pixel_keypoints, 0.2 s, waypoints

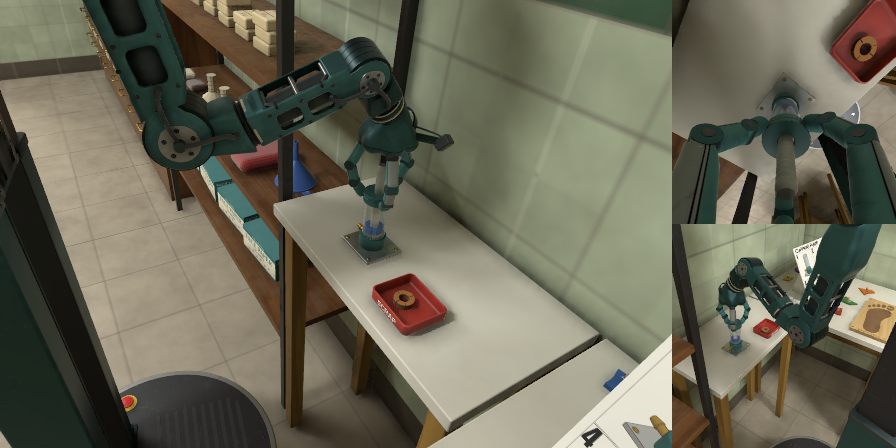R 78 -55 819, -6 80 60, -78 34 -53, 45, tips 0 -28 151, 28 16 152, -28 16 152. Base. Camera 558, 6 -80 -60

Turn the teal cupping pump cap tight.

R550359500553447494531459506t500521491i472484486m528484486 B500500500
